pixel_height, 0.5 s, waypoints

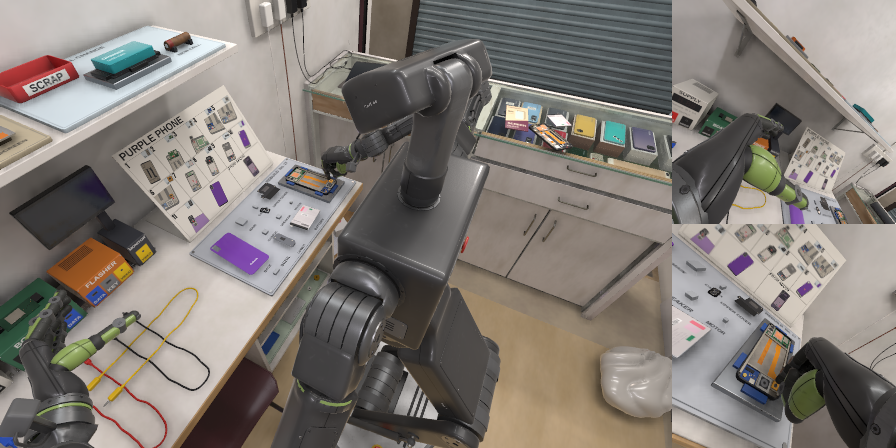R -29 739 866, -17 98 11, -87 -20 45, 0, tips 21 44 80, 18 48 124, 6 43 75, -10 40 66, -22 39 60. L -369 464 245, 19 18 97, 97 11 -21, 96, tips 15 12 123, 21 -106 124, 4 -106 125, -13 -107 122, -28 -104 102. Base. Camera 773, -1 75 66, 100 1 0

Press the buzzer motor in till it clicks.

R330177031500500500500t500500500i499503501m500500500r500500500l499500501 L094308309t500500500 B500500500
